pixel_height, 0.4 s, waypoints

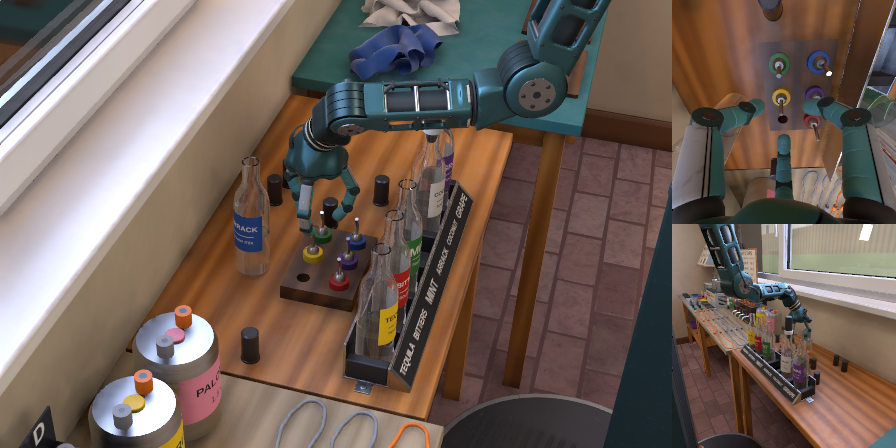R -2 1060 1419, 1 100 0, 67 -1 -74, 53, tips 0 -35 152, 30 17 152, -30 17 152. Base. Camera 1174, 2 60 80, 100 -3 0

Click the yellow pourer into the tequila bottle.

R313218107500500501499t500500500i500500500m500500500 B500500500
